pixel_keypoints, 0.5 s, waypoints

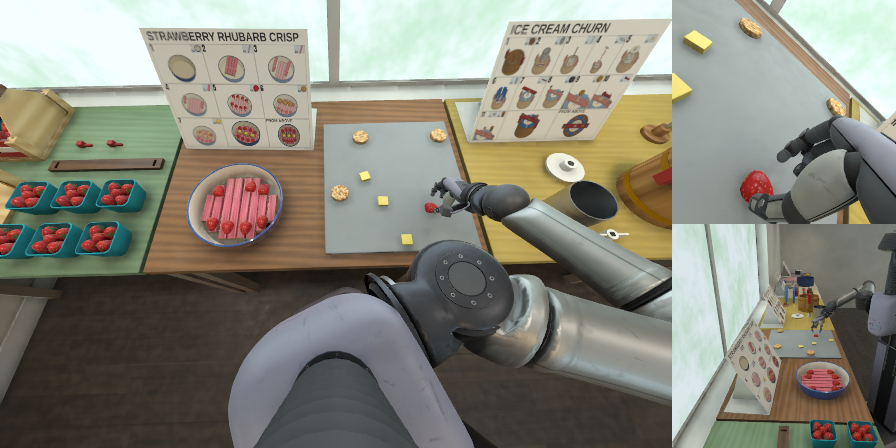R 267 -61 605, -17 38 91, 1 -92 39, 24, tips 12 14 105, 12 64 105, 5 37 62, -8 34 55. Base. Head -26 67. Camera 587, 0 -39 -92

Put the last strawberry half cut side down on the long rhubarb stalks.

R623434540596482531593457535t500496500i500505500m500500500r500500500 B500500500 E500499
